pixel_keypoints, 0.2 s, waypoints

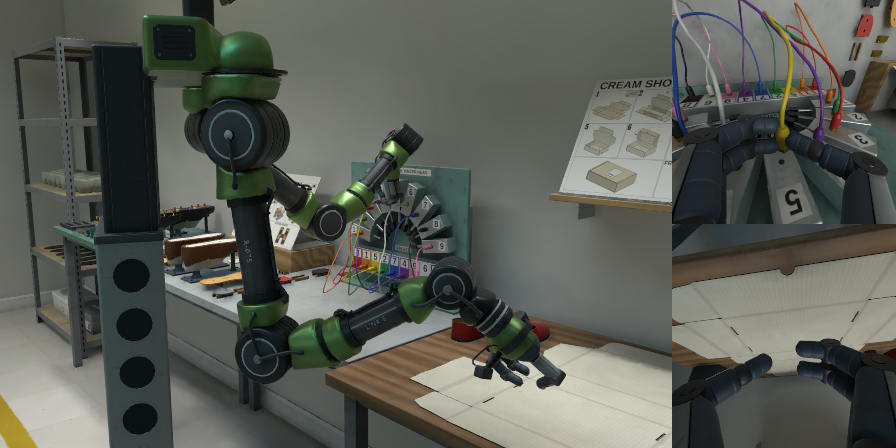R 331 267 1037, 46 74 49, -62 -13 78, 23, tips 0 -20 130, 12 20 130, -12 20 130. L 149 -68 1903, -5 88 47, -56 -41 72, 4, tips 0 10 125, 12 -12 131, -12 -11 131. Base. Camera 564, -1 -99 -17

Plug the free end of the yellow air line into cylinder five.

R671666500707742498683728502t500500500i500501500m500500500 L549414499547464500549468503t500485490i500516490m500516490 B500500500
